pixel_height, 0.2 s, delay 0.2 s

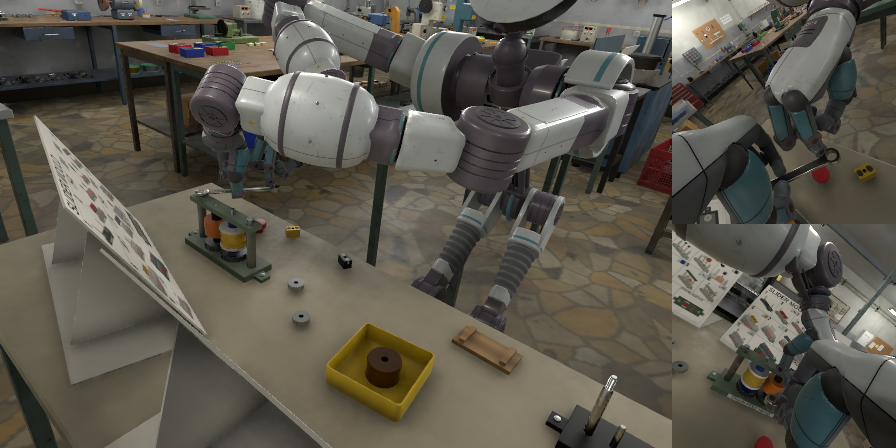R -118 392 904, -26 94 -23, -71 -35 -61, 0, tips 30 55 100, 26 57 152, 8 55 93. L -183 406 871, 4 100 -2, 31 -3 -95, 0, tips 25 -44 133, 28 -71 135, 8 -56 78. Base. Camera 514, 3 47 88, 100 -7 0

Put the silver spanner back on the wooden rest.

R270184123500503500500t499500499i502491496m500500501 L235194109501505500500t501491496i501507497m500500500 B500500500
